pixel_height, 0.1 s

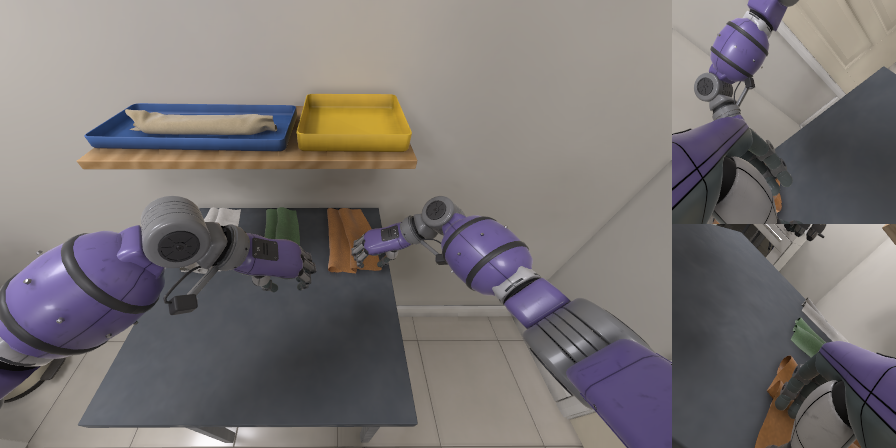R 91 542 406, -14 98 16, -99 -14 -2, 35, tips 15 22 124, 21 72 125, 4 72 125, -13 72 122. L -91 418 262, -1 98 21, -98 3 -17, 34, tips 15 -22 124, 21 -71 125, 4 -71 125, -13 -72 122. Base. Head 0 45. Camera 561, 0 70 71, 100 0 0

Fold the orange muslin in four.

R370263014493503490508t502493501 L286284143500500500501t500500500i500500500m500500500r500500500
